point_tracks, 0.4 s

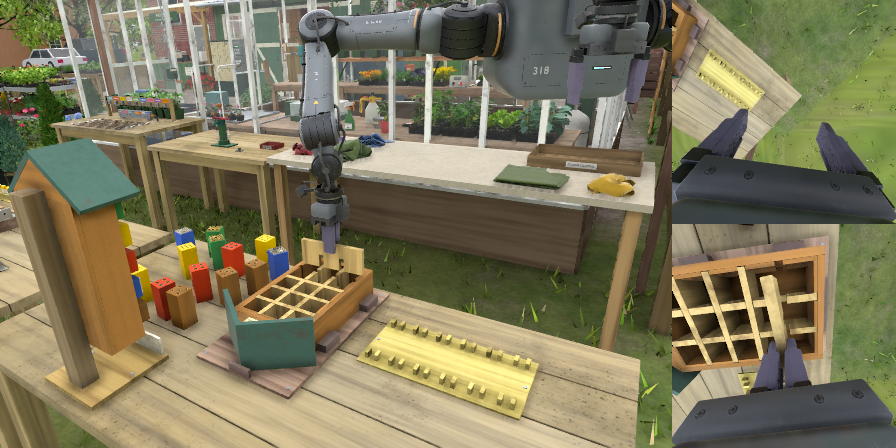R -11 56 1157, 4 93 38, 48 -35 81, 10. L 491 -235 858, 4 92 38, 100 -3 -5, 94. Base. Camera 657, -5 -92 -38
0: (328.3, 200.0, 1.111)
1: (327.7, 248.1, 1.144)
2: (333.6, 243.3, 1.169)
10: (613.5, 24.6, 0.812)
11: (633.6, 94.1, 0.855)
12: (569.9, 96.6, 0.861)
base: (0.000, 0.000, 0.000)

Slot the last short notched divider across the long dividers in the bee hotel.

0: (321.2, 203.3, 1.133)
1: (321.8, 249.5, 1.170)
2: (326.2, 246.5, 1.186)
10: (613.5, 24.8, 0.812)
11: (633.7, 94.3, 0.855)
12: (569.9, 96.9, 0.861)
